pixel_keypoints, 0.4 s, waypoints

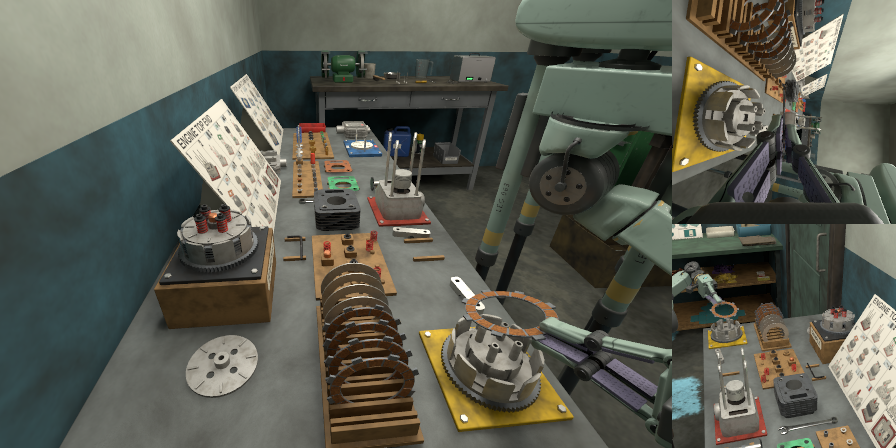R 247 124 357, -46 -19 87, -11 -96 -27, 3. Base. Camera 431, 1 -86 -51

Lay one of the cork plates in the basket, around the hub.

R852814589710704558712685560 B500500500
